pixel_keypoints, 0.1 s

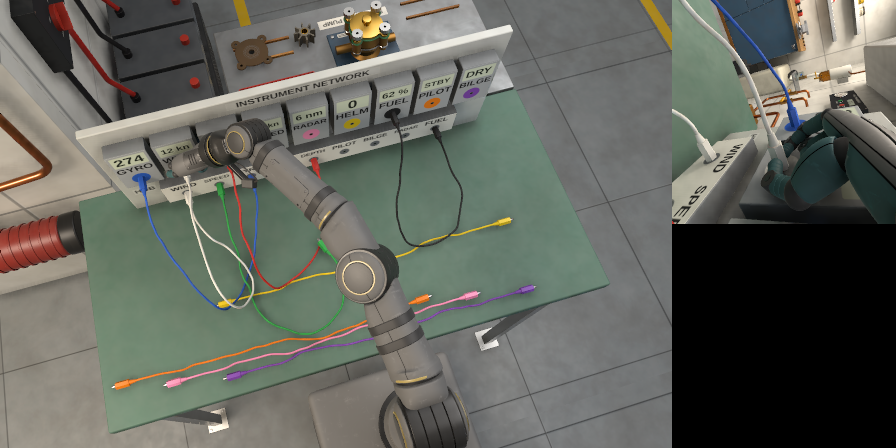R -303 -112 1121, -30 -3 95, -92 28 -28, 1, tips 19 31 91, 15 51 93, 5 38 52. Base. Camera 1181, -1 -37 -93

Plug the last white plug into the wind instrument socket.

R356405503357410502350413504t499514492i502484491m500500500 B500500500
